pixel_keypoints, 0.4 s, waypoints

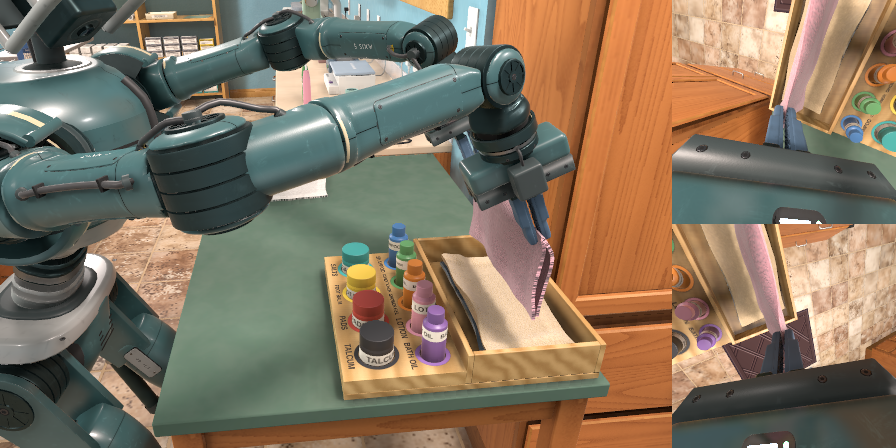R 243 8 658, 43 76 49, 90 -42 -13, 5. L 226 -86 843, 44 82 35, -89 44 10, 5. Base. Camera 522, -2 -89 -45

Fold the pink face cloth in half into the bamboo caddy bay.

R671385501686514501709500500 L615313501635423501651410501 B500501500
